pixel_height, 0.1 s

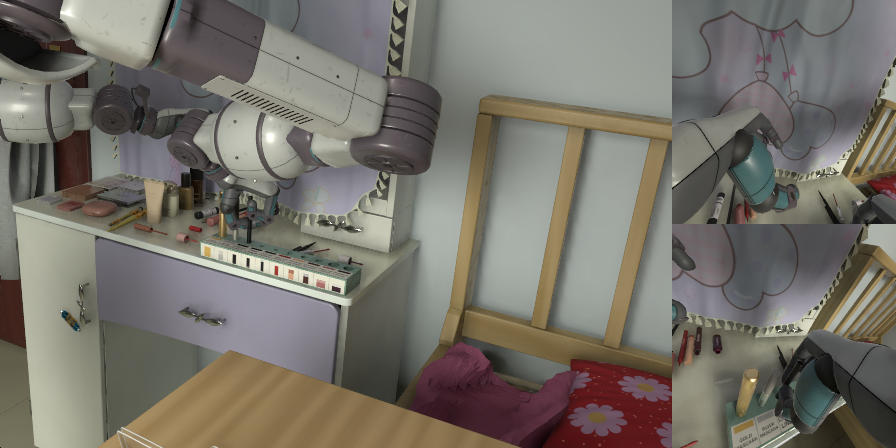R -139 485 1329, -2 98 21, 92 -6 38, 0, tips 24 44 133, 27 68 135, 9 55 79. L -217 369 1481, 77 60 -23, -45 25 -85, 44, tips 21 -14 150, 22 -103 151, 9 -55 93. Base. Camera 551, 3 33 94, 100 -8 0

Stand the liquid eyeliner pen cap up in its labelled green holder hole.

R250230061500500500501t502508497i502492496m500500500 L225153182500500500501t500500500i500500500m500500499 B500500500
